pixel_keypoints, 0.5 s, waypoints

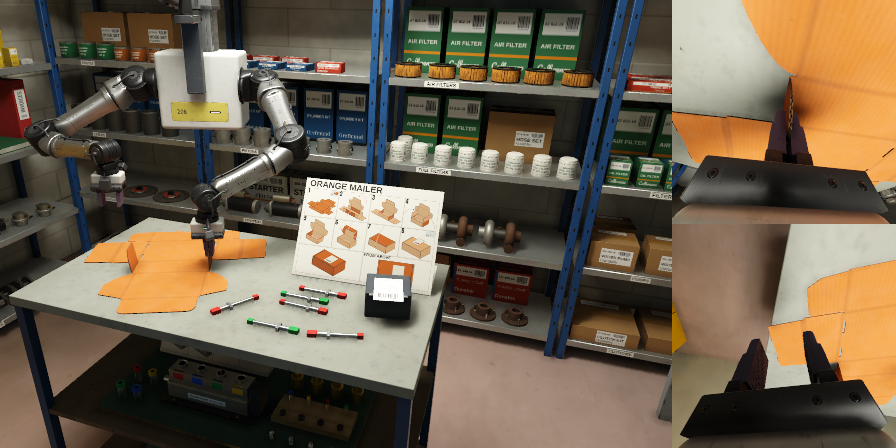R -756 -74 1741, -5 92 38, 99 1 11, 45. L -391 82 1605, -2 92 39, -100 2 -10, 2. Base. Camera 759, 2 -92 -39

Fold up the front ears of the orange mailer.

R272415500266465500286466500 L371474497363528495384528498 B500499500
